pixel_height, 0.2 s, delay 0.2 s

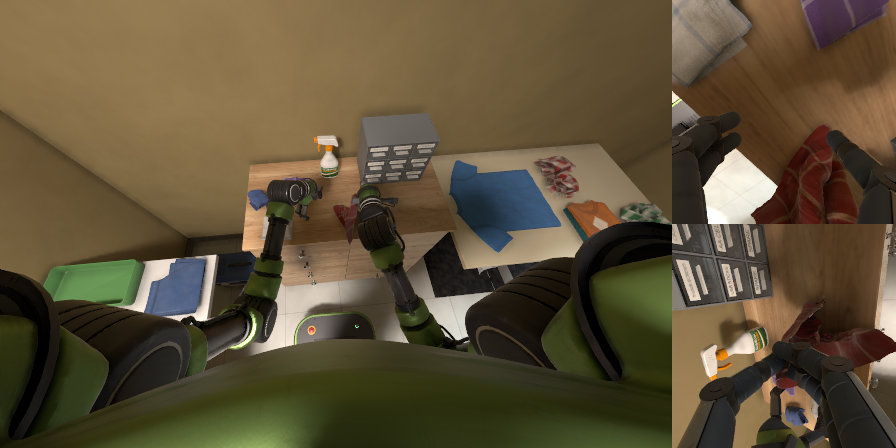R 86 623 421, -4 78 62, 5 62 -78, 0, tips 0 -7 144, 12 -2 144, -12 1 146. L -92 747 461, 8 99 12, 55 -14 82, 84, tips 0 51 146, 12 -50 146, -12 -50 147. Base. Camera 1015, 0 89 46, 100 0 0

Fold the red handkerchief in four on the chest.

R360192406496499499500t500518490i500490494m500483491 L311205268500500500501t500500500i500500500m500500500 B500500500
